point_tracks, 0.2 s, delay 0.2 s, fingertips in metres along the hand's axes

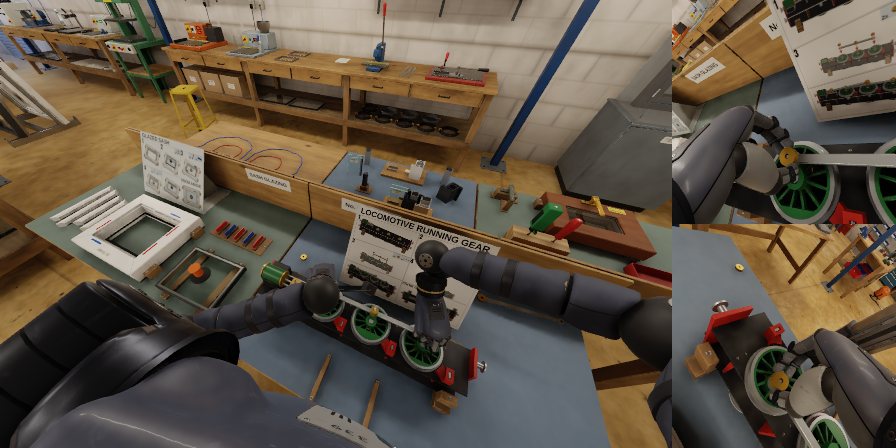R 234 278 572, 0 66 75, 6 75 -66, 19, tips 15 29 124, 24 62 126, 6 63 125, -10 40 62, -21 40 56. L -21 190 653, 0 67 74, 6 74 -67, 18, tips 15 -30 124, 23 -64 125, 6 -63 124, -10 -40 65, -21 -39 58. Base. Camera 771, 0 -67 -74
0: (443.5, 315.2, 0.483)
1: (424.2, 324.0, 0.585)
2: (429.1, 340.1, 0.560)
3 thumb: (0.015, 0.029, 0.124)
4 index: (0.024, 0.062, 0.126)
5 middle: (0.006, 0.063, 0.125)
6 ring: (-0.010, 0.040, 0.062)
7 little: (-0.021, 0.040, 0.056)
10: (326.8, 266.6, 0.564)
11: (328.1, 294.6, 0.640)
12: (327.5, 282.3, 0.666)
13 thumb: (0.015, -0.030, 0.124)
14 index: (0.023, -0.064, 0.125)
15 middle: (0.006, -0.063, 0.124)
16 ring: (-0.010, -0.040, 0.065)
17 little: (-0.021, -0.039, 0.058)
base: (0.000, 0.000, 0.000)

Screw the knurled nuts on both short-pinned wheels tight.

0: (443.3, 315.4, 0.482)
1: (426.4, 327.2, 0.580)
2: (426.8, 337.1, 0.564)
3 thumb: (0.016, 0.035, 0.123)
4 index: (0.023, 0.059, 0.125)
5 middle: (0.006, 0.061, 0.124)
6 ring: (-0.010, 0.040, 0.059)
7 little: (-0.021, 0.040, 0.053)
10: (326.8, 266.3, 0.564)
11: (326.9, 291.4, 0.646)
12: (328.7, 284.7, 0.660)
13 thumb: (0.017, -0.055, 0.115)
14 index: (0.022, -0.051, 0.120)
15 middle: (0.005, -0.051, 0.119)
16 ring: (-0.010, -0.040, 0.061)
17 little: (-0.021, -0.040, 0.055)
